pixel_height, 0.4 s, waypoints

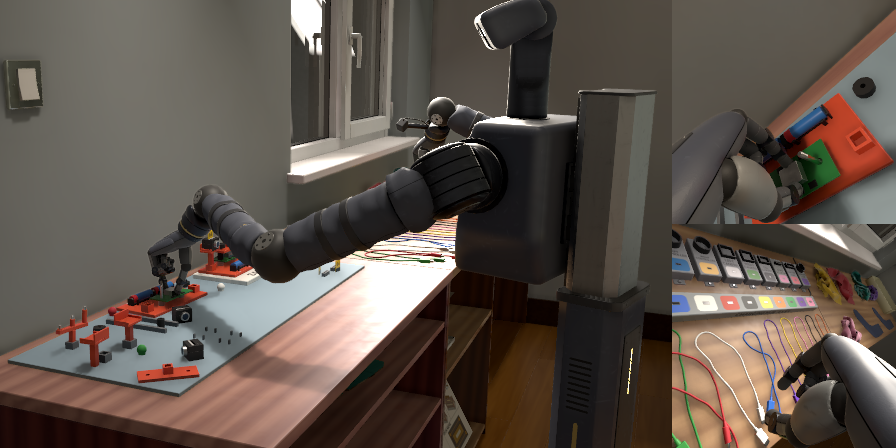R 243 340 2162, 8 100 4, -27 -1 96, 13, tips 15 27 124, 15 66 126, 7 44 74, -10 40 66, -22 39 60. L -348 503 1682, -4 100 -7, 91 1 -42, 8, tips 16 -31 124, 16 -62 125, 6 -45 63, -10 -43 56, -22 -42 51. Base. Camera 551, 0 21 98, 100 -2 0

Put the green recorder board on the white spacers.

R423180211500500500499t500500500i500500500m500500500r500500500l500500500 L170285048500500500502t500502500i500498500m500500501r500500500l500500500 B500500500
